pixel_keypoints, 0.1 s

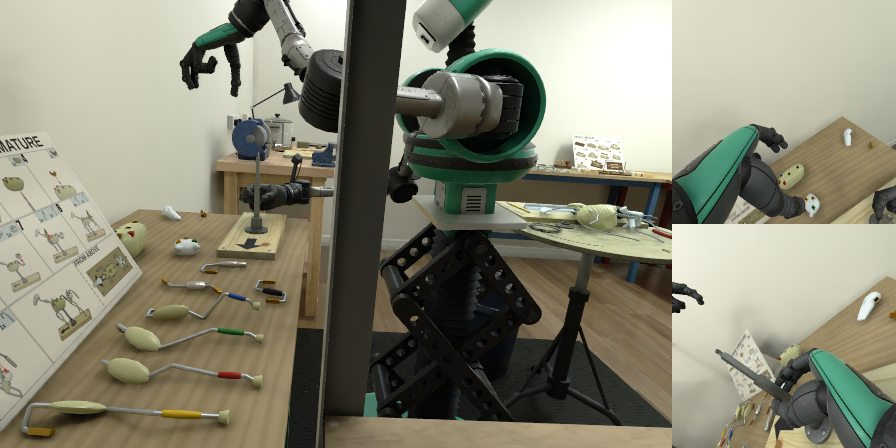R -201 -67 1087, 3 27 -96, -100 -8 -5, 15, tips 16 32 124, 24 62 125, 7 62 125, -10 43 56, -22 42 51. L -263 -295 913, -16 89 43, 98 19 -2, 74, tips 15 -2 125, 24 -90 125, 6 -93 125, -10 -40 66, -22 -39 60. Base. Camera 1190, 7 -96 -26

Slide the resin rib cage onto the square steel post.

R427446501431460501411458501t500493500i500507500m500508500r500498506l501497505 L369238504385333501344320498t500500499i500500500m500502500r500500499l501500500
